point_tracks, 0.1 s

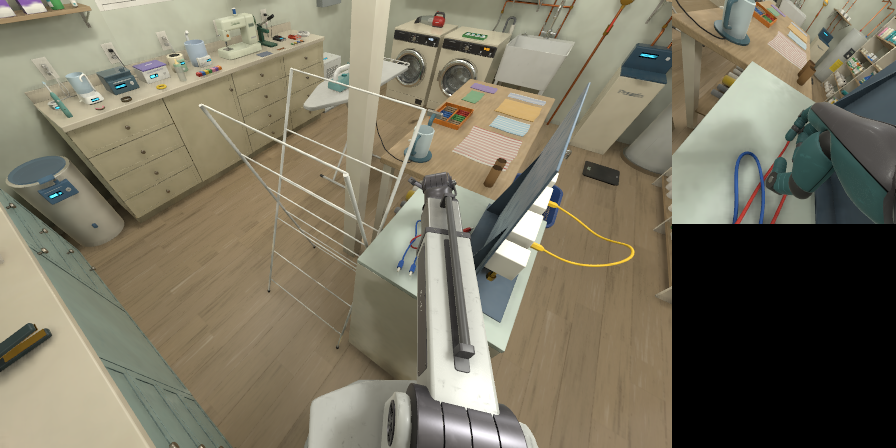R 357 -47 960, -4 63 77, 76 -48 43, 12, tips 17 26 104, 17 70 105, 6 36 87, -9 32 78, -19 32 70. Base. Head 0 49. Camera 1682, 0 -66 -75
0: (444.2, 185.9, 0.867)
1: (429.8, 212.3, 0.953)
2: (435.1, 208.2, 0.967)
3: (0.017, 0.026, 0.104)
4: (0.017, 0.070, 0.105)
5: (0.006, 0.036, 0.087)
6: (-0.009, 0.032, 0.078)
7: (-0.019, 0.032, 0.070)
base: (0.000, 0.000, 0.000)
head: (0.000, 0.849)

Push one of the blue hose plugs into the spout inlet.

0: (442.8, 194.1, 0.887)
1: (429.1, 219.3, 0.973)
2: (434.4, 215.3, 0.987)
4: (0.017, 0.069, 0.105)
7: (-0.017, 0.033, 0.070)
head: (0.000, 0.847)
